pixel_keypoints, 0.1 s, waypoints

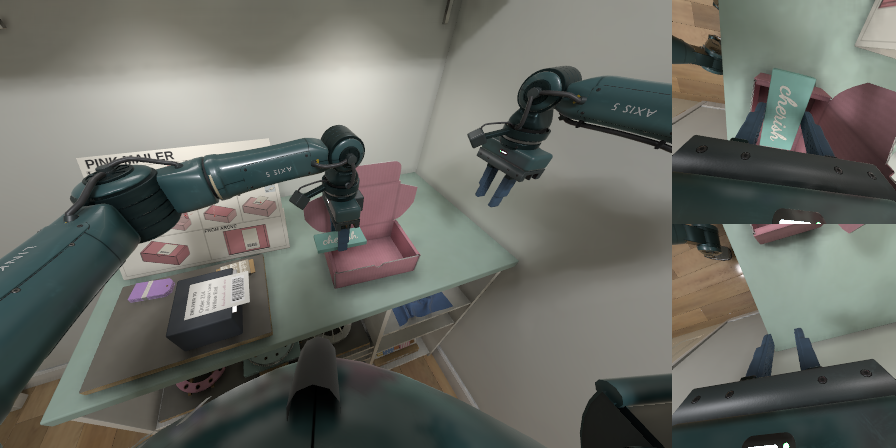R 341 -62 502, 0 73 68, -26 -66 71, 30. L 6 28 513, -2 73 68, -28 -65 70, 49. Base. Camera 496, 0 -73 -68

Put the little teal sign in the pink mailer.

R680379499659467499642448499 L538454563528502547537529561 B500500500
